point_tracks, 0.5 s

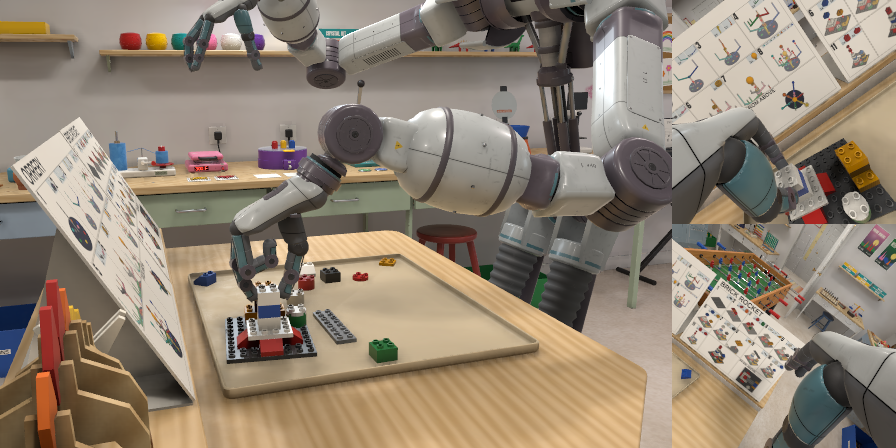R -246 -360 1435, 1 97 22, -90 10 -42, 119, tips 21 -14 152, 30 130 154, 6 130 155. L -99 93 926, 0 98 22, 97 -5 22, 13, tips 22 -34 153, 24 -80 154, 9 -56 79. Camera 390, -1 -98 -22
0: (222.8, 5.8, 1.408)
1: (254.9, 62.2, 1.464)
2: (194.4, 62.0, 1.406)
3: (0.021, -0.014, 0.152)
4: (0.030, 0.130, 0.154)
5: (0.006, 0.130, 0.155)
10: (264.4, 205.7, 0.900)
11: (277.8, 286.4, 0.930)
12: (255.0, 288.0, 0.923)
13: (0.022, -0.034, 0.153)
14: (0.024, -0.080, 0.154)
15: (0.009, -0.056, 0.079)

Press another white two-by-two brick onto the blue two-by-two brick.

0: (222.1, 5.8, 1.407)
1: (254.3, 62.3, 1.463)
2: (193.7, 62.1, 1.405)
10: (264.7, 209.5, 0.901)
11: (274.0, 290.3, 0.930)
12: (260.2, 291.3, 0.925)
13: (0.023, -0.057, 0.147)
14: (0.027, -0.057, 0.147)
